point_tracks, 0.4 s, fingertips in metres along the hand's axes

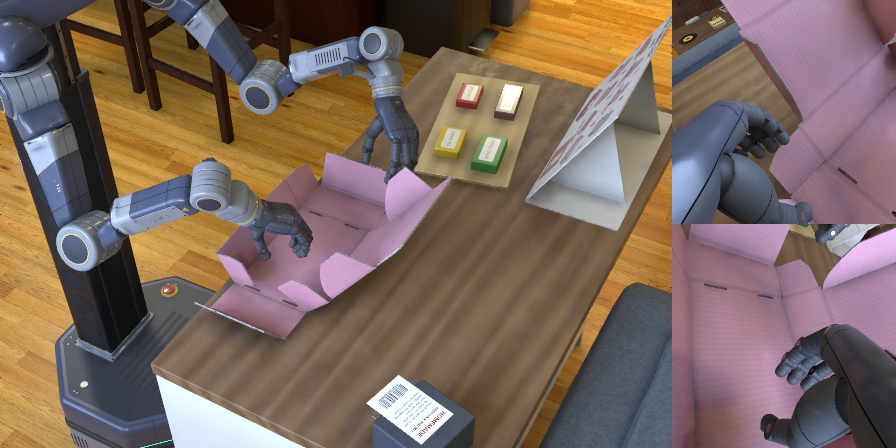R -104 45 1808, 4 73 68, 91 -30 27, 39, tips 15 20 124, 21 74 126, 4 74 125, -12 75 122, -28 77 109. L 84 -111 1896, -28 84 47, -58 -54 61, 61, tips 15 -9 124, 21 -85 125, 4 -85 125, -12 -85 122, -27 -87 109. Base. Camera 1320, -4 -73 -68
0: (274.0, 199.2, 1.726)
1: (264.5, 252.4, 1.800)
2: (293.9, 242.6, 1.816)
3 thumb: (0.015, 0.020, 0.124)
4 index: (0.021, 0.074, 0.126)
5 middle: (0.004, 0.074, 0.125)
6 ring: (-0.012, 0.075, 0.122)
7 little: (-0.028, 0.077, 0.109)
10: (397.1, 111.4, 1.840)
11: (365.4, 155.9, 1.921)
12: (390.6, 176.8, 1.871)
13 thumb: (0.015, -0.009, 0.124)
14 index: (0.021, -0.085, 0.125)
15 middle: (0.004, -0.085, 0.125)
16 ring: (-0.012, -0.085, 0.122)
17 little: (-0.027, -0.087, 0.109)
base: (0.000, 0.000, 0.000)

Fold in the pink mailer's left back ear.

0: (281.9, 218.5, 1.764)
1: (270.6, 269.6, 1.837)
2: (300.6, 261.4, 1.852)
3 thumb: (0.015, 0.019, 0.124)
4 index: (0.021, 0.075, 0.126)
5 middle: (0.004, 0.075, 0.125)
7 little: (-0.027, 0.077, 0.109)
10: (435.6, 132.7, 1.809)
11: (401.1, 175.9, 1.891)
12: (425.4, 198.5, 1.840)
13 thumb: (0.015, -0.008, 0.124)
17 little: (-0.028, -0.087, 0.109)
